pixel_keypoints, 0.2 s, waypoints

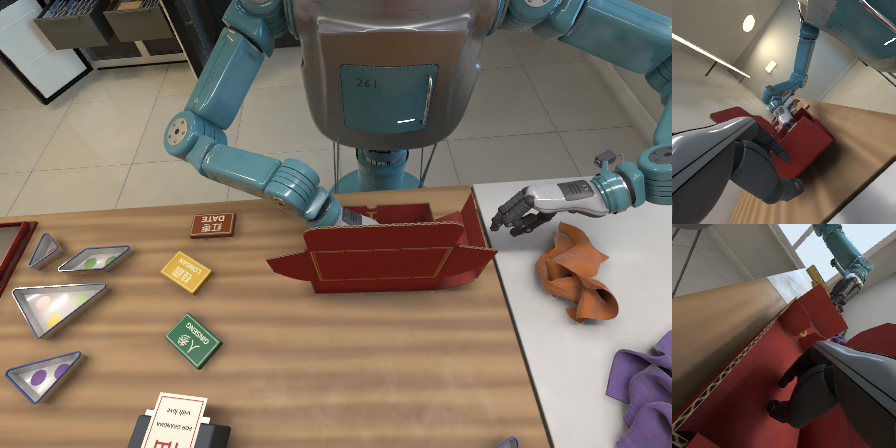R 47 64 686, 5 67 74, 100 2 -9, 11, tips 15 28 123, 15 66 124, 7 44 66. L 303 7 606, -38 57 73, 92 20 33, 17, tips 16 -24 125, 15 -69 126, 7 -43 74. Base. Camera 633, -7 -53 -84

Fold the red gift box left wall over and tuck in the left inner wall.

R521492520514551518527551520t501502500i500498500m500500500 L709464566661525555646519554t500500500i499500500m500500500 B500500500
